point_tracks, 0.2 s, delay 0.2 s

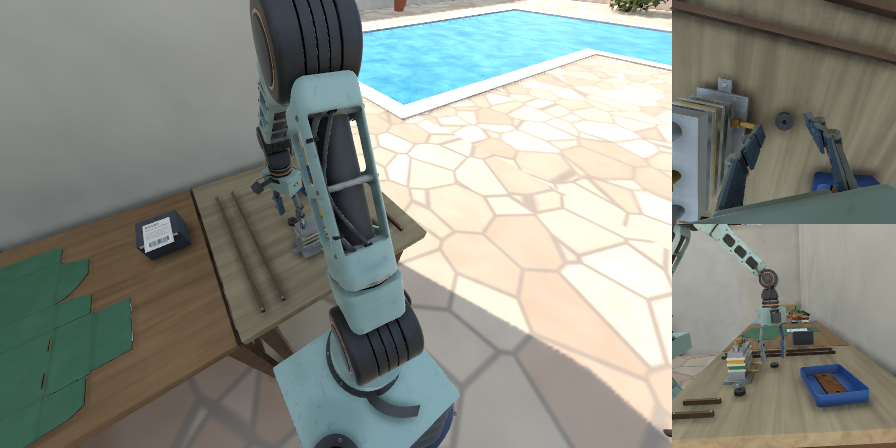R -156 -34 769, 0 64 77, -86 -40 32, 70. Camera 625, 0 -64 -77
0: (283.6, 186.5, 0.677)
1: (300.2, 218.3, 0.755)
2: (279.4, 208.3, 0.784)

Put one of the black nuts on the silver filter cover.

0: (285.2, 192.8, 0.698)
1: (298.9, 221.9, 0.779)
2: (283.2, 214.2, 0.802)
